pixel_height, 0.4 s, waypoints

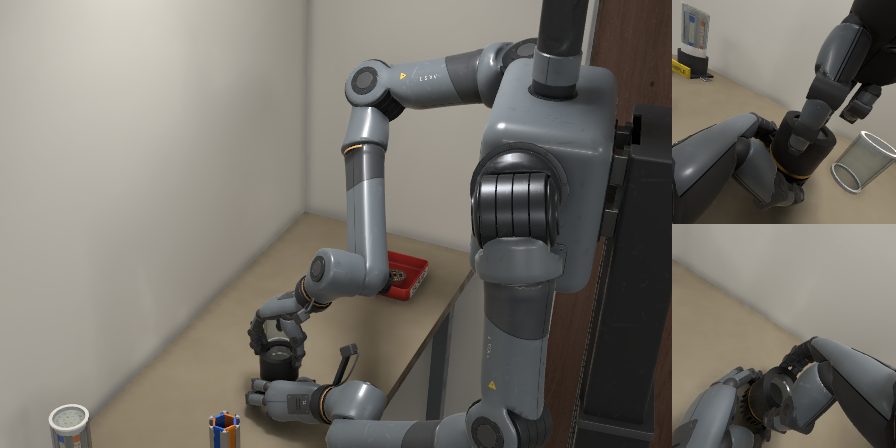R -70 1104 1463, 1 100 -2, -82 2 58, 59, tips 17 9 123, 27 84 125, 6 85 125, -14 42 56. L -67 1175 1458, -16 51 85, 98 0 19, 60, tips 18 -9 124, 27 -86 125, 6 -86 125, -14 -43 56. Camera 1198, 1 50 87, 100 -3 0

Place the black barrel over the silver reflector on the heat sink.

R279353090501566498485t502532495i499486499m500486498r500500500 L280386023500500500485t502462492i498520498m500521496r500500500
